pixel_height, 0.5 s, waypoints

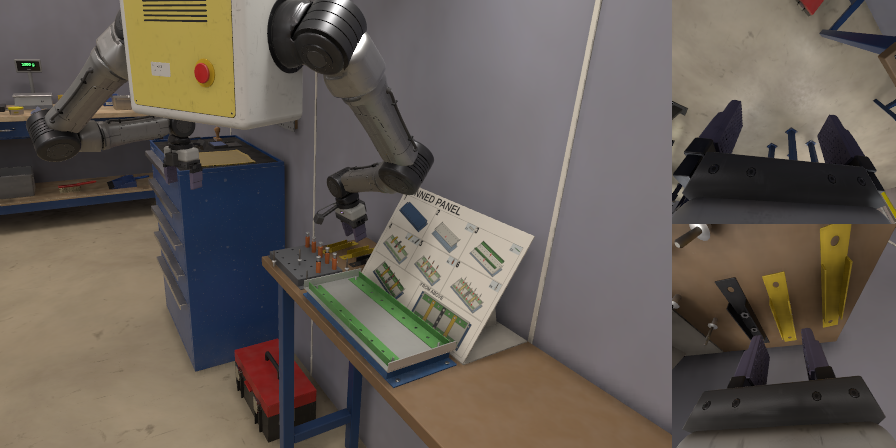R 77 550 1390, 25 96 16, -54 1 84, 42. L -445 415 1427, 0 100 0, 85 0 -52, 94. Base. Camera 625, 1 35 94, 100 -3 0

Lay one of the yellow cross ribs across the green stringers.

R355249019501500500500 L183180211
